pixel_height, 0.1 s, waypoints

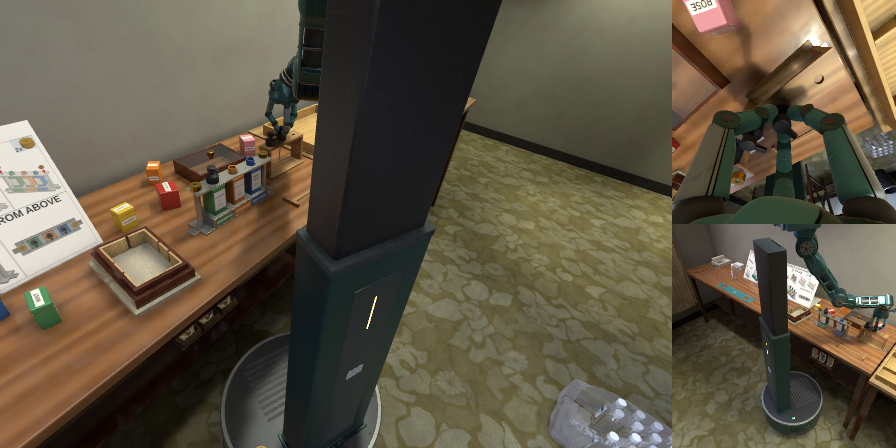R -115 491 1125, 0 100 0, 98 0 -20, 15, tips 0 -17 152, 12 7 153, -15 8 154. Base. Camera 634, 7 61 79, 99 -12 0

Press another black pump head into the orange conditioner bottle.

R283114192500501500486t500509496i487492492m514492493 B500500500
